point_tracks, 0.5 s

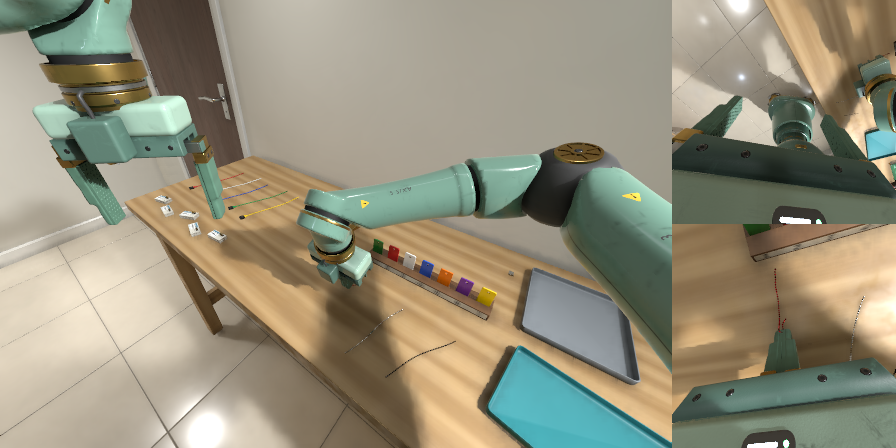R 24 120 528, 18 64 75, 79 36 -49, 0. L -206 -17 304, 0 80 59, 99 -6 8, 110. Base. Camera 443, 0 -80 -60
0: (336.3, 248.3, 0.438)
1: (342.5, 278.0, 0.533)
2: (350.2, 282.5, 0.523)
10: (112.6, 100.2, 0.233)
11: (220.1, 205.7, 0.310)
12: (107.5, 211.6, 0.299)
base: (0.000, 0.000, 0.000)

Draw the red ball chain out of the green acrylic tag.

0: (332.6, 256.6, 0.439)
1: (333.8, 281.5, 0.541)
2: (352.9, 293.0, 0.516)
10: (112.3, 100.1, 0.233)
11: (220.0, 205.6, 0.309)
12: (107.4, 211.5, 0.299)
